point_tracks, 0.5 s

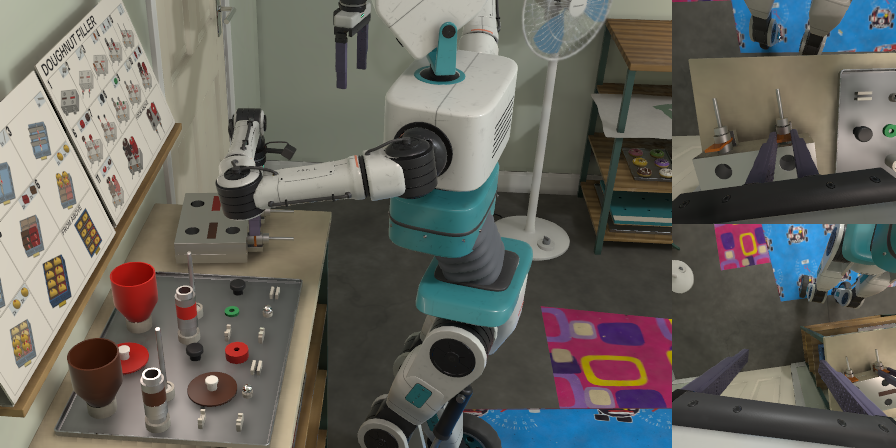R 40 -374 2214, -1 85 52, -37 48 -79, 128. L -184 5 2026, 0 85 52, 3 52 -85, 25. Base. Camera 1128, 1 -85 -52
0: (351.6, 26.0, 2.151)
1: (361.2, 62.7, 2.273)
2: (340.0, 83.3, 2.155)
10: (251.6, 178.9, 1.963)
11: (253.7, 230.4, 2.007)
12: (254.6, 220.1, 2.045)
base: (0.000, 0.000, 0.000)

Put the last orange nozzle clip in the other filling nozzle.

0: (351.4, 26.0, 2.152)
1: (361.0, 62.7, 2.273)
2: (339.8, 83.3, 2.155)
10: (251.6, 178.9, 1.963)
11: (253.6, 232.4, 1.999)
12: (254.8, 218.2, 2.052)
